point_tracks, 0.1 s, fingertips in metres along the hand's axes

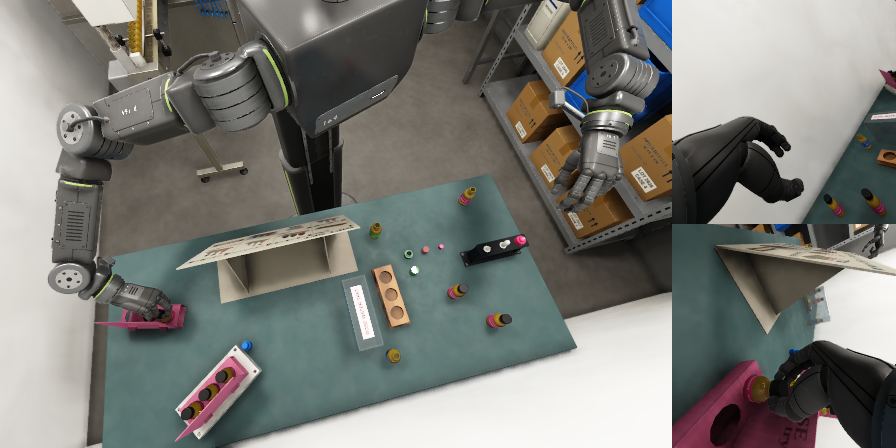R -439 221 749, 5 77 64, 100 -8 2, 18, tips 13 23 104, 20 53 105, 5 53 105, -8 36 47, -18 35 42. L 403 -48 540, -16 72 67, 21 -64 74, 37, tips 13 -15 104, 20 -64 105, 5 -65 105, -8 -33 55, -18 -33 50. Base. Camera 853, -1 -38 -93
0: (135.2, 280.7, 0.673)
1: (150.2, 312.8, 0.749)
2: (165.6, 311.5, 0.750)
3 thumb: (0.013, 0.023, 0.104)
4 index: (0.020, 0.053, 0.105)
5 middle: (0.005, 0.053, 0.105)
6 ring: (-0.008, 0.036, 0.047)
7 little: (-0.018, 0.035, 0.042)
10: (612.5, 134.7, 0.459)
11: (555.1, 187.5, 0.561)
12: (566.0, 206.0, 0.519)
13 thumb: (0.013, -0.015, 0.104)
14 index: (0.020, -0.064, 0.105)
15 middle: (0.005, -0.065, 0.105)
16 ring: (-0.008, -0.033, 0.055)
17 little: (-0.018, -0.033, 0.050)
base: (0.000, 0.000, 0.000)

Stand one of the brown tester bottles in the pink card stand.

0: (135.3, 280.8, 0.674)
1: (153.2, 312.6, 0.750)
2: (162.9, 311.7, 0.750)
10: (612.6, 134.7, 0.459)
11: (555.0, 187.5, 0.561)
12: (566.0, 206.1, 0.519)
13 thumb: (0.013, -0.014, 0.104)
15 middle: (0.005, -0.065, 0.106)
16 ring: (-0.008, -0.034, 0.055)
17 little: (-0.018, -0.033, 0.049)
